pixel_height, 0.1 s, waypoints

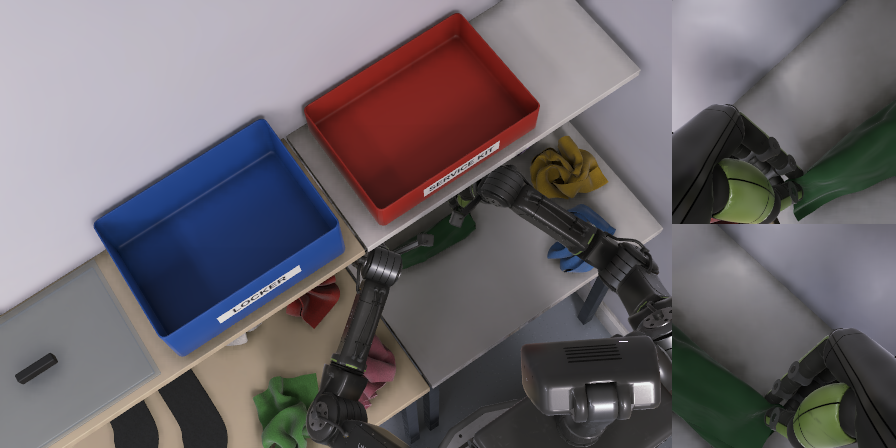R 82 1870 778, 3 99 -11, -65 10 75, 0, tips 15 38 125, 22 52 126, 2 50 126, -12 46 122, -28 49 109. L -92 1872 663, 9 99 -8, 44 -11 -89, 0, tips 16 -39 125, 22 -53 126, 4 -48 125, -12 -47 122, -27 -49 109. Base. Camera 1932, -9 92 37, 100 10 0

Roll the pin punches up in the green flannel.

R461209062501500500500t503532484i497481492m502491495r500501500l500500500 L380263060500500501500t503467483i497520491m501507496r500500500l500499500 B500500500
